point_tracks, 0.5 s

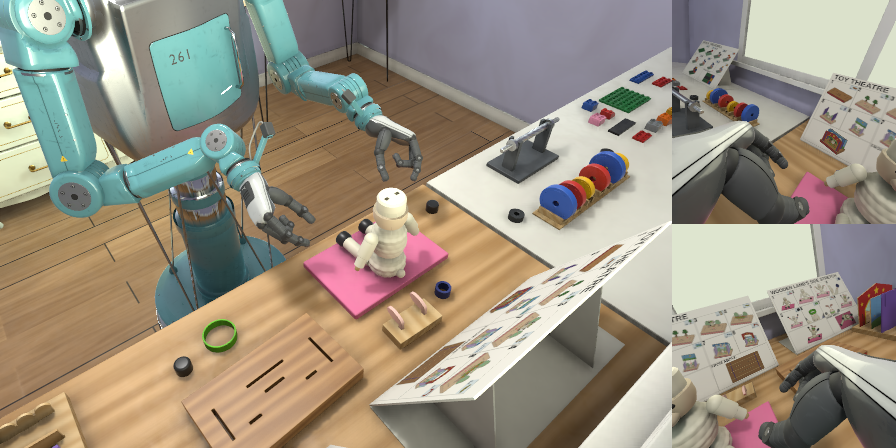R -55 10 848, 82 48 30, -13 68 -72, 28, tips 15 17 124, 15 76 126, 6 43 74. L 133 -103 977, 1 98 -21, -100 1 2, 27, tips 15 -18 124, 15 -76 125, 6 -43 75. Base. Camera 1460, -2 -73 -68
0: (246.3, 195.7, 0.811)
1: (306.9, 219.6, 0.865)
2: (302.2, 237.9, 0.831)
3: (0.015, 0.017, 0.124)
4: (0.015, 0.076, 0.126)
5: (0.006, 0.043, 0.074)
10: (396.4, 120.4, 1.002)
11: (387.2, 174.1, 0.978)
12: (409.7, 173.8, 0.977)
13: (0.015, -0.018, 0.124)
14: (0.015, -0.076, 0.125)
15: (0.006, -0.043, 0.075)
base: (0.000, 0.000, 0.000)

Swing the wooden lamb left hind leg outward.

0: (246.2, 195.9, 0.811)
1: (306.8, 219.8, 0.865)
2: (302.1, 238.1, 0.830)
4: (0.016, 0.077, 0.125)
5: (0.006, 0.044, 0.075)
10: (376.1, 141.1, 0.997)
11: (366.6, 195.6, 0.973)
12: (389.4, 195.2, 0.973)
14: (0.015, -0.077, 0.125)
